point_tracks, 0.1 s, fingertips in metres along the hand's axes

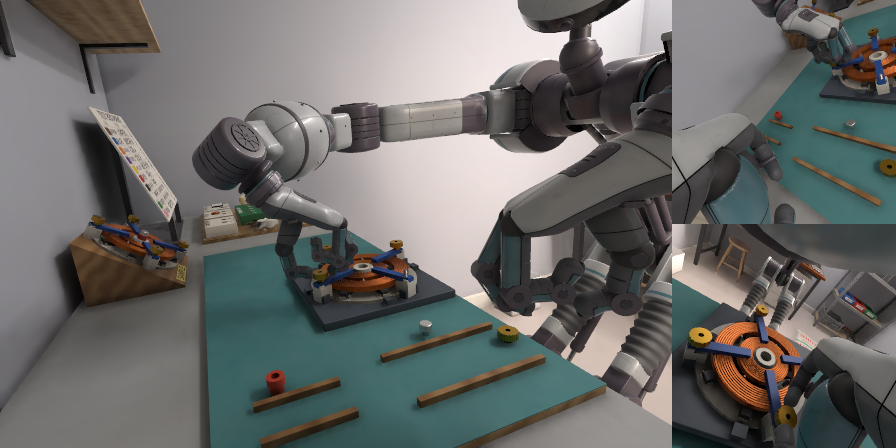R -25 92 640, 10 97 22, 98 -13 13, 13, tips 25 35 132, 27 80 135, 9 56 79. L 203 86 347, 9 97 24, 98 -4 -22, 17, tips 24 -32 133, 26 -84 135, 9 -54 93. Base. Camera 313, -9 -97 -25
0: (312.4, 208.3, 0.614)
1: (310.9, 278.7, 0.638)
2: (329.9, 275.8, 0.642)
3 thumb: (0.025, 0.035, 0.132)
4 index: (0.027, 0.080, 0.135)
5 middle: (0.009, 0.056, 0.079)
10: (561.2, 188.2, 0.318)
11: (576.7, 316.4, 0.343)
12: (532.5, 315.9, 0.351)
13 thumb: (0.024, -0.032, 0.133)
14 index: (0.026, -0.084, 0.135)
15 middle: (0.009, -0.054, 0.093)
base: (0.000, 0.000, 0.000)

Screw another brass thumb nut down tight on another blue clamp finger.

0: (313.5, 208.6, 0.612)
1: (313.7, 279.9, 0.632)
2: (328.8, 274.0, 0.651)
4 index: (0.026, 0.080, 0.135)
5 middle: (0.009, 0.055, 0.079)
10: (561.4, 188.3, 0.318)
11: (576.6, 316.4, 0.344)
12: (532.7, 315.9, 0.352)
13 thumb: (0.025, -0.032, 0.133)
14 index: (0.026, -0.085, 0.135)
15 middle: (0.009, -0.054, 0.092)
